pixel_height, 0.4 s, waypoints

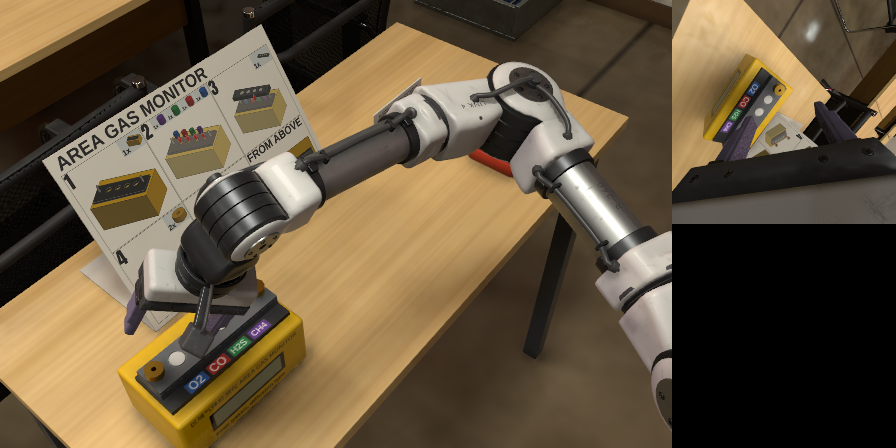R -207 678 489, -46 88 11, -87 -43 -23, 80. Base. Camera 925, -3 73 68, 100 4 0

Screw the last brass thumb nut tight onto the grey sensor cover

R180316263513481511500 B500500500
